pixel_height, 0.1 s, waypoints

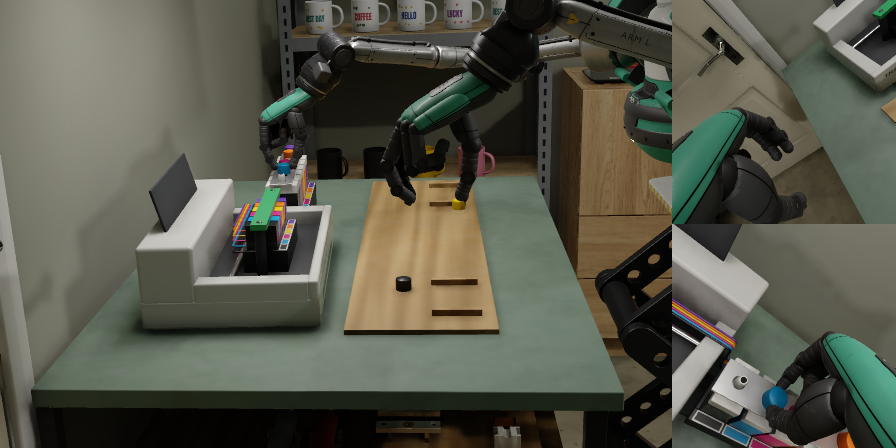R -113 396 1688, 0 100 -3, -100 0 5, 9, tips 15 29 124, 15 62 125, 7 45 63, -10 43 56, -22 42 51. L 99 281 1031, 0 100 0, 100 0 -9, 43, tips 15 -18 125, 24 -76 125, 6 -76 125, -10 -40 66, -21 -39 59. Base. Camera 528, -1 29 96, 100 4 0

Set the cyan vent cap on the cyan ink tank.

R282162131500500500491t501501500i501499500r500500500l501499500 L434188248500500500499t500500500i499500500m500499500r500500500l500500500 B501500500
